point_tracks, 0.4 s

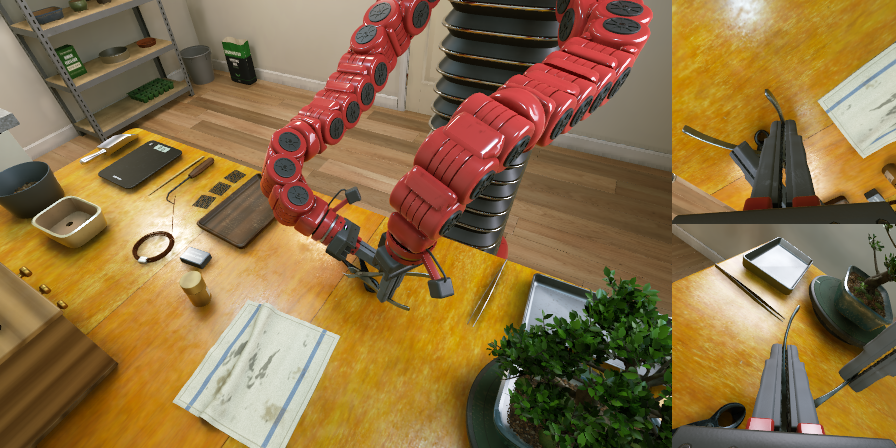R 114 91 703, 83 55 9, -18 42 -89, 4. L 87 122 639, -12 63 76, -86 32 -40, 3. Camera 679, -7 -70 -71
0: (342.3, 236.4, 0.692)
1: (394.2, 267.0, 0.714)
2: (393.7, 273.6, 0.692)
10: (402.4, 253.6, 0.547)
11: (379.5, 295.2, 0.635)
12: (389.8, 290.0, 0.644)

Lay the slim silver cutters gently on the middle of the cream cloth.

0: (342.3, 236.2, 0.692)
1: (394.1, 267.4, 0.712)
2: (393.7, 273.1, 0.694)
10: (402.1, 253.1, 0.548)
11: (377.0, 296.4, 0.633)
12: (392.0, 289.0, 0.646)
